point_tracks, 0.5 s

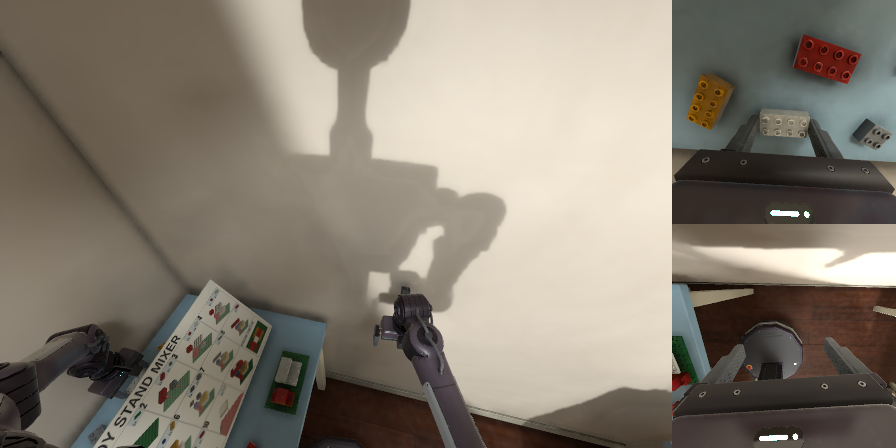R 178 352 689, 0 74 68, 99 7 -8, 110. L -619 489 726, -1 74 68, -21 66 -72, 67. Base. Camera 873, 0 -73 -68
0: (403.5, 324.4, 0.607)
1: (373.1, 340.0, 0.694)
2: (417.9, 344.8, 0.684)
10: (111.2, 368.2, 0.645)
11: (123.7, 397.3, 0.695)
12: (146.9, 365.0, 0.758)
base: (0.000, 0.000, 0.000)

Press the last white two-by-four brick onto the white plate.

0: (403.6, 324.5, 0.607)
1: (373.2, 340.0, 0.694)
2: (417.9, 344.8, 0.684)
10: (108.6, 367.0, 0.637)
11: (123.9, 393.0, 0.693)
12: (143.0, 366.9, 0.743)
